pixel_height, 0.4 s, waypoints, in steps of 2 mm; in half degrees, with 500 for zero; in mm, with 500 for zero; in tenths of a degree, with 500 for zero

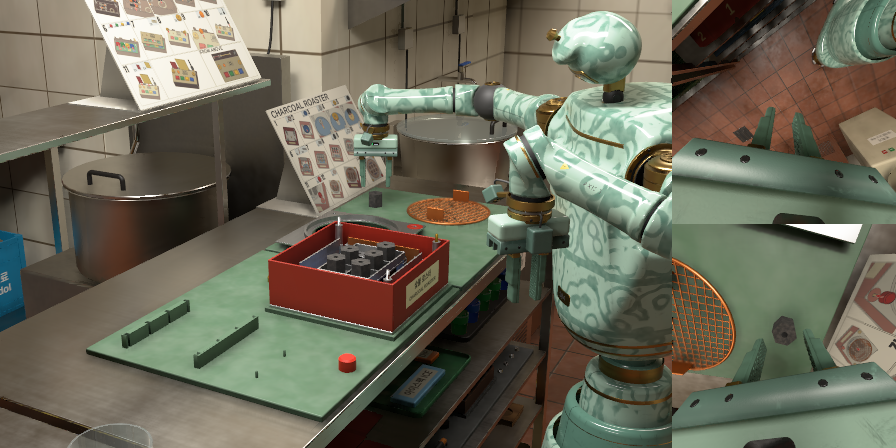R 97 639 2214, 0 100 0, -100 0 8, 52. L 278 529 1229, 0 100 0, 96 0 27, 25. Base. Camera 1567, 0 32 95, 100 1 0

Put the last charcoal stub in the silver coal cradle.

R375193447500500500500 L523291519500500500500 B500500500
